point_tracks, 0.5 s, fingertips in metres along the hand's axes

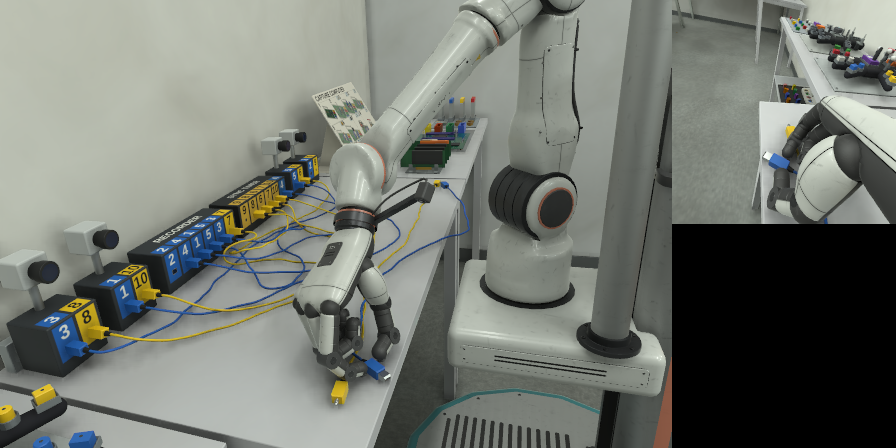R 49 198 662, 34 94 9, -70 31 -64, 7, tips 24 46 154, 25 88 157, 9 61 105, -14 57 94, -30 55 85. Base. Camera 429, -8 -93 -36
0: (340.8, 286.7, 0.651)
1: (376.8, 362.7, 0.670)
2: (363.9, 372.7, 0.653)
3 thumb: (0.024, 0.046, 0.154)
4 index: (0.025, 0.088, 0.157)
5 middle: (0.009, 0.061, 0.105)
6 ring: (-0.014, 0.057, 0.094)
7 little: (-0.030, 0.055, 0.085)
base: (0.000, 0.000, 0.000)

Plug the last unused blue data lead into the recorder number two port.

0: (341.1, 288.3, 0.653)
1: (375.4, 365.4, 0.670)
2: (365.4, 373.1, 0.656)
3 thumb: (0.024, 0.050, 0.154)
4 index: (0.025, 0.082, 0.157)
5 middle: (0.009, 0.062, 0.105)
7 little: (-0.030, 0.055, 0.084)
